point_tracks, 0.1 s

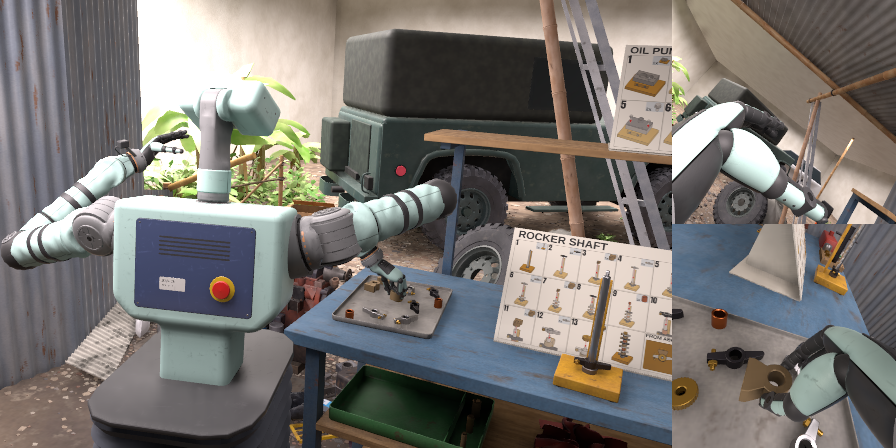R 164 192 1540, 16 82 55, 78 24 -58, 14, tips 13 20 104, 13 57 105, 6 37 54. L -421 -224 1541, 99 -11 4, 10 60 -79, 81, tips 13 10 103, 18 -89 104, 3 -89 105. Base. Camera 633, 5 -96 -26
0: (390.3, 258.7, 1.474)
1: (389.5, 291.2, 1.549)
2: (400.1, 295.1, 1.530)
3: (0.013, 0.020, 0.104)
4: (0.013, 0.057, 0.105)
5: (0.006, 0.037, 0.054)
10: (137.1, 146.0, 1.536)
11: (179.0, 150.4, 1.501)
12: (183.3, 132.6, 1.581)
13: (0.013, 0.010, 0.103)
14: (0.018, -0.089, 0.104)
15: (0.003, -0.089, 0.105)
base: (0.000, 0.000, 0.000)

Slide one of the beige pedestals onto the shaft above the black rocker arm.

0: (402.8, 256.6, 1.426)
1: (401.0, 291.0, 1.498)
2: (406.9, 294.2, 1.485)
3: (0.016, 0.052, 0.091)
4: (0.018, 0.025, 0.090)
10: (137.2, 145.9, 1.535)
11: (179.1, 150.3, 1.500)
12: (183.4, 132.5, 1.580)
